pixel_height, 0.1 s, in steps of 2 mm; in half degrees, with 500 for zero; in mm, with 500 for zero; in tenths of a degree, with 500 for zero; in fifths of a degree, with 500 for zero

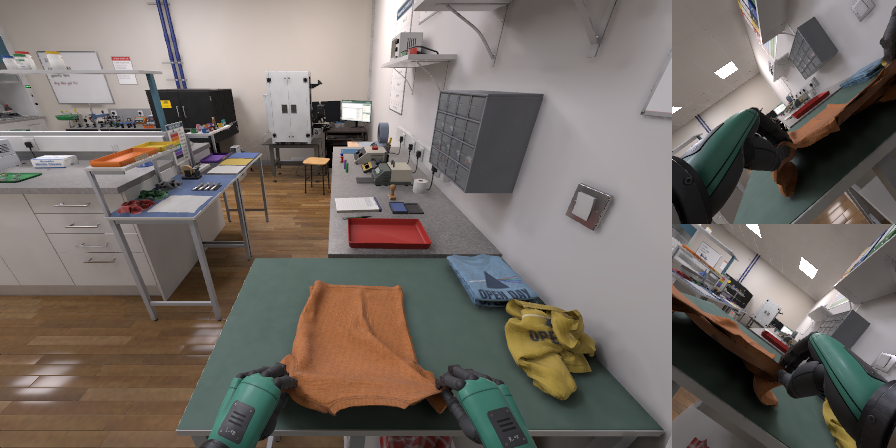R 187 469 274, -14 72 68, -15 -69 71, 0, tips 15 47 121, 21 58 126, 4 55 124, -12 51 122, -28 53 109. L -84 464 274, 25 72 65, -24 69 -68, 0, tips 15 -49 121, 21 -59 127, 4 -54 125, -13 -48 122, -27 -50 109. Base. Head 0 26. Camera 1450, 0 46 89, 100 0 0

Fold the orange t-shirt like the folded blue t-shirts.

R444404483498500500500t504518491i499481492m501493497r500500500l500500500 L283402485499497501500t504481489i498524490m501507496l500499500 B500500500 E500501
